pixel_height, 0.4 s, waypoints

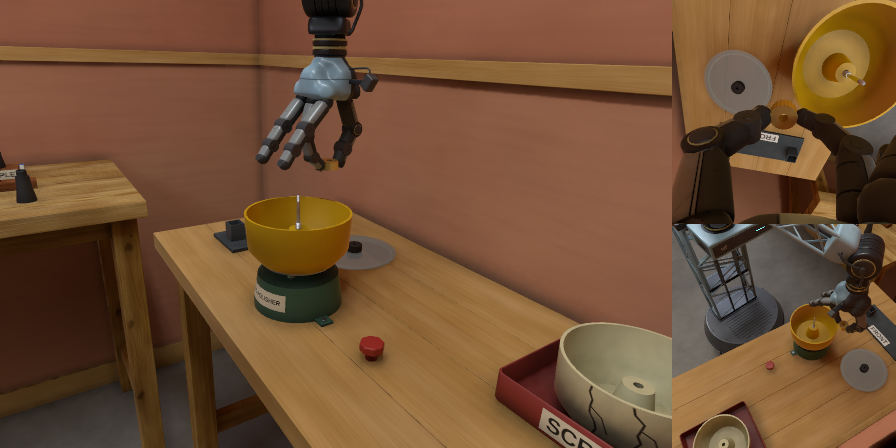R -8 176 841, 1 100 0, -72 1 -70, 25, tips 0 -26 175, 30 126 155, 0 22 177, -30 126 156. Camera 420, 1 34 94, 100 -3 0

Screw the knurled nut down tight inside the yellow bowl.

R299172236499463501485t500515495i500500500m500476491r500500500
